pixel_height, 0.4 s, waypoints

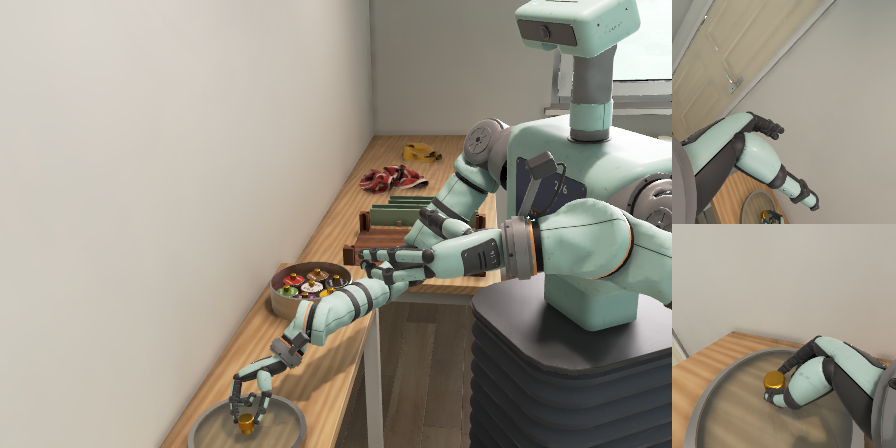R -198 707 884, -13 68 -72, -98 -1 17, 13, tips 13 20 105, 13 55 106, 5 36 62. L 53 275 639, -67 1 74, 72 -23 65, 81, tips 13 10 103, 18 -89 104, 3 -89 105. Base. Camera 746, -2 37 93, 100 6 0

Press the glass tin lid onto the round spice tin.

R245415040500500500487t502523492i504478491m500500495 L397235471500500500500 B500500501
